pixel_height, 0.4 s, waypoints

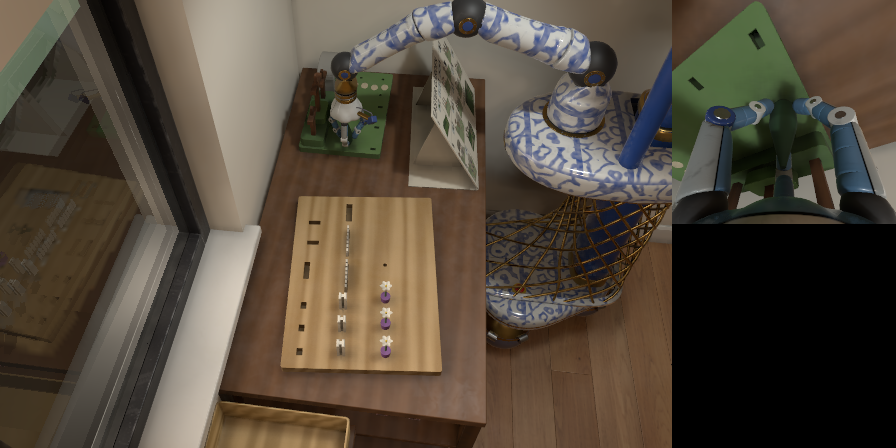R -13 1251 1271, 0 100 0, -93 0 -36, 26, tips 0 -22 146, 18 10 147, -18 10 146. Base. Camera 1299, -3 79 61, 100 4 0

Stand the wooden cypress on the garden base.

R346136047500500500507t500497500i503501500m496502500 B500500500
